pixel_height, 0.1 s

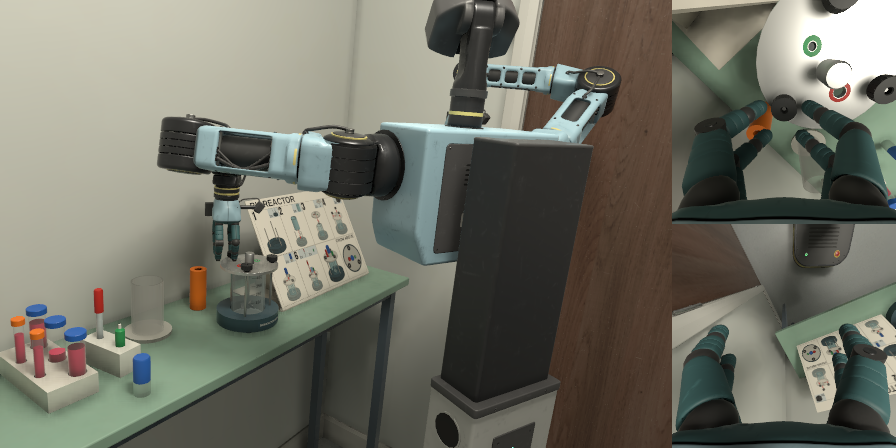R 335 136 1355, 0 100 0, -86 0 -51, 112, tips 19 -66 131, 19 66 131, -19 66 131, -19 -66 131. L -240 384 1167, 0 100 0, 31 0 -95, 35, tips 19 26 131, 19 -25 131, -19 -21 131, -19 21 131. Base. Camera 546, 2 24 97, 100 -8 0

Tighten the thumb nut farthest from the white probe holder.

R455158411500500500500 L224251162500500500496t500498500i500502500m500498500r500501500 B500500500
